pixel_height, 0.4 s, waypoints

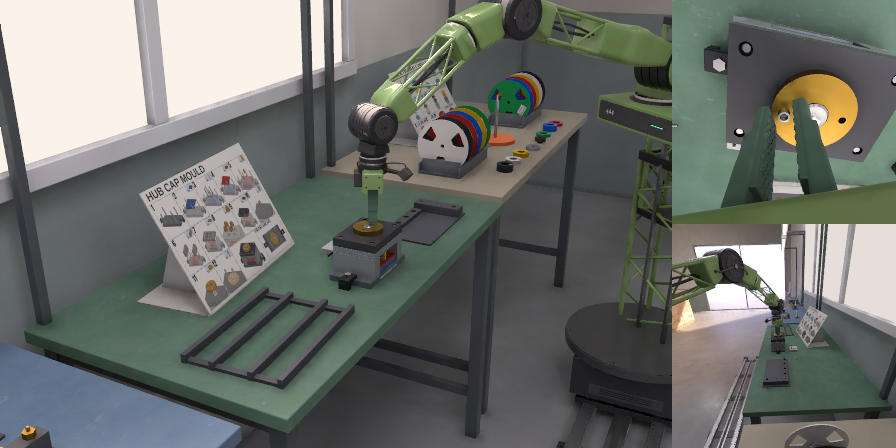R 78 672 1697, 0 100 0, -5 0 -100, 17. Base. Camera 788, -1 37 93, 100 2 0

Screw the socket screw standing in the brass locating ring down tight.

R372221115500454500500 B500500500
